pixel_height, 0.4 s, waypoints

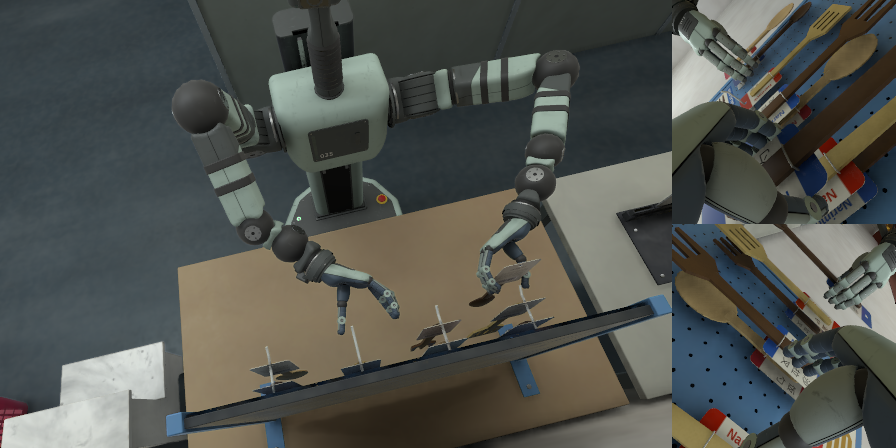R 2 742 143, 27 15 -95, 96 0 27, 81, tips 13 -10 103, 18 89 104, 3 90 105, -11 90 102. L 255 730 201, 15 14 -98, 99 0 15, 45, tips 14 -10 104, 17 -70 105, 4 -64 105, -10 -66 102. Base. Camera 1044, -7 91 41, 100 7 0

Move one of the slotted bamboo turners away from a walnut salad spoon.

R356348301499500500500t500500500i500500499m500500500r500500500 L507284314500500500485t500485499i500510500m500502500r500503500 B500500500
